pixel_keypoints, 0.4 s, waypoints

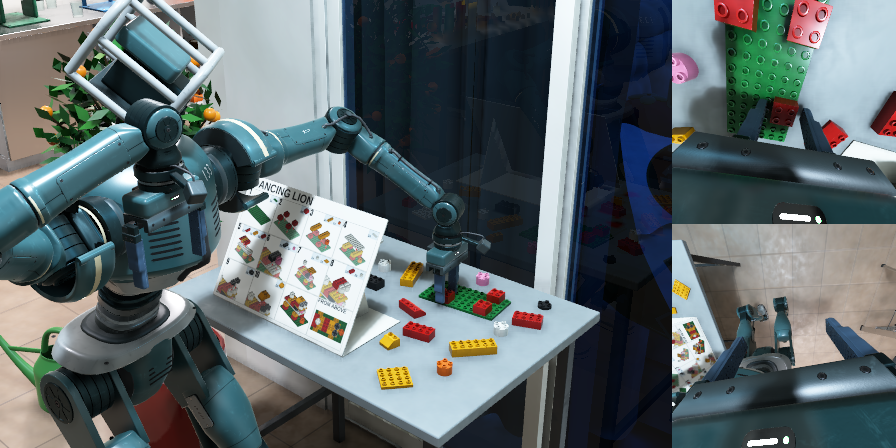R -239 56 1242, 3 91 41, -55 36 -76, 110. L 255 158 1986, 3 91 41, -60 34 -72, 47. Base. Camera 988, -3 -91 -41

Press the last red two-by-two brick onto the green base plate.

R326441500 L609518497600596498615579498 B500500500
